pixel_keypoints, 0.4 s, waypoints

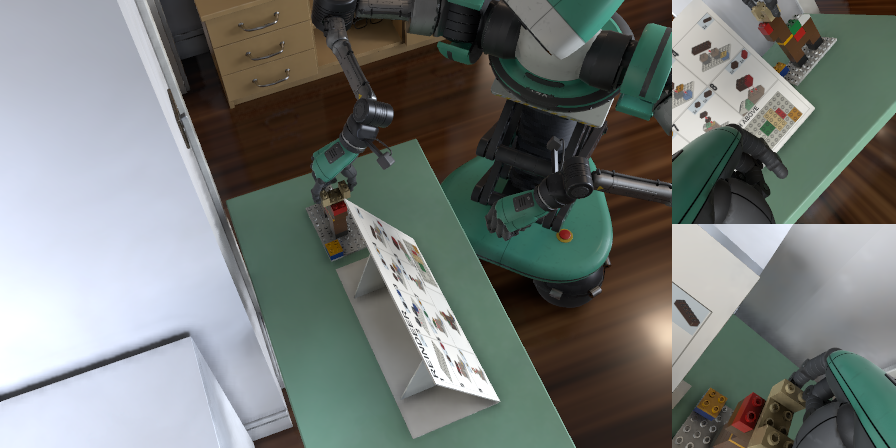R -3 -67 1683, 7 53 84, -92 36 -15, 38, tips 15 12 124, 15 85 125, 6 45 63, -10 43 56, -22 42 51. L 362 7 1647, 5 51 86, 100 -8 -1, 30, tips 15 -16 124, 15 -77 125, 7 -44 74, -10 -40 66, -22 -39 59. Base. Camera 1546, -8 -53 -84

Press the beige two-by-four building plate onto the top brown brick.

R494408506507451505488461507t503523496i501476497m500499500r500499500l501499500 L677460500678503500658506500t500500500i500499500m500500500r500500499l500500500 B501500500
